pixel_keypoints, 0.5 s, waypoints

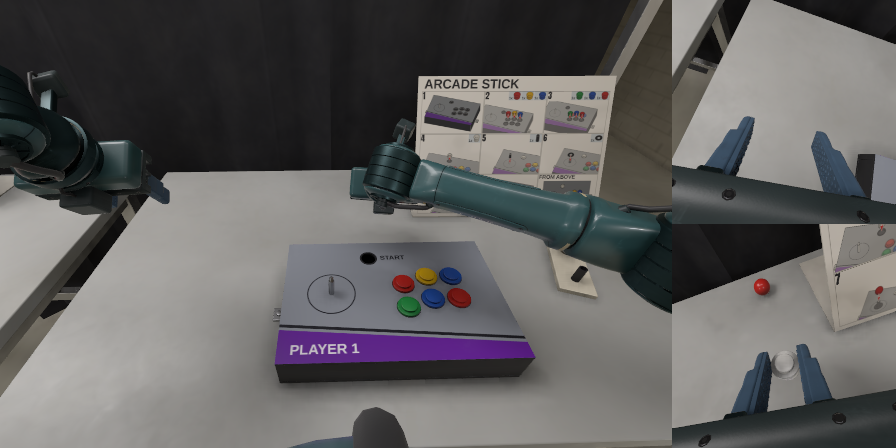R 88 -59 599, 8 2 100, 99 9 -9, 27. L -281 -38 436, -8 21 97, 99 -8 10, 60. Base. Camera 454, 0 -76 -65

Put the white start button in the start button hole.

R573503285539507324550504336 L237406500330455500270461500 B500500500
